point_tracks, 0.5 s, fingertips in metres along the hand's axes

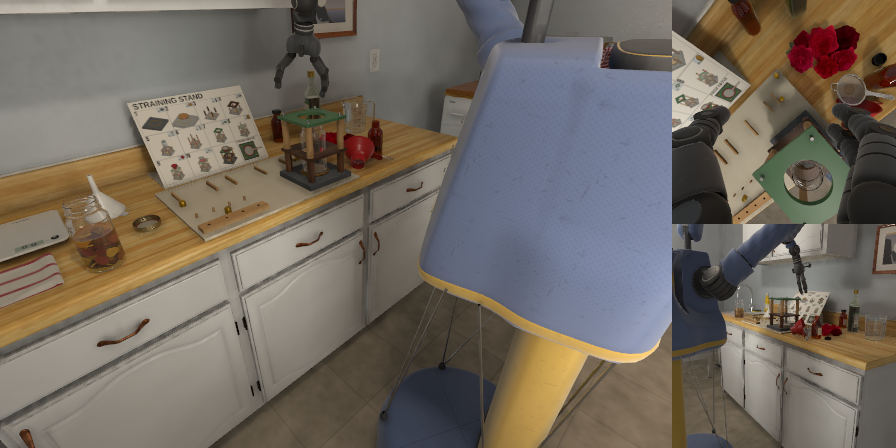R -117 -476 1221, -10 66 74, 99 14 1, 134, tips 0 -84 177, 15 73 178, -15 72 178. Base. Camera 1426, -2 -85 -52
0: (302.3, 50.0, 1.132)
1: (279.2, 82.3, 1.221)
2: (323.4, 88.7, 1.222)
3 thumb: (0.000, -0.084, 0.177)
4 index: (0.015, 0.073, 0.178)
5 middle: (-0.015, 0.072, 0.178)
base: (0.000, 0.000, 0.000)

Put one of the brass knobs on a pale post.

0: (291.8, 76.5, 1.241)
1: (281.5, 101.6, 1.352)
2: (306.5, 111.7, 1.316)
3 thumb: (0.000, -0.065, 0.177)
4 index: (0.015, 0.052, 0.178)
5 middle: (-0.015, 0.050, 0.178)
